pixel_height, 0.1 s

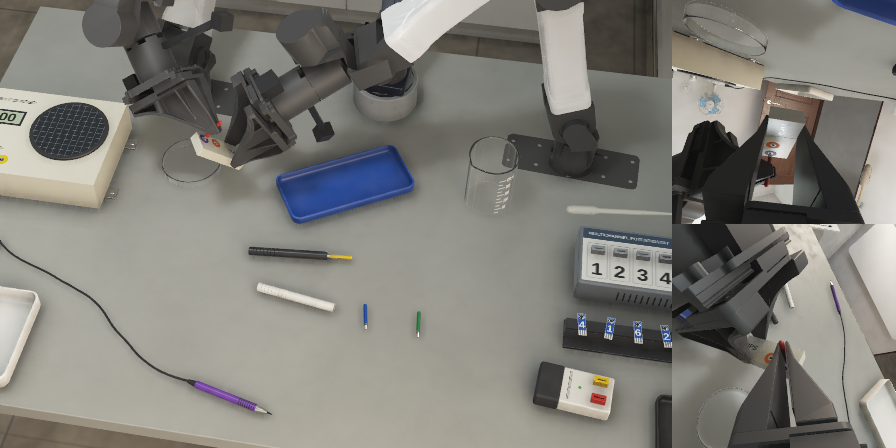R -167 1066 1036, 42 59 -69, -36 -59 -72, 5. L -143 1124 1039, -85 42 -31, 36 5 -93, 31. Camera 1217, 0 78 63, 100 0 0

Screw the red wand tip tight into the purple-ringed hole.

R212125151496504498515 L231145093519480506490
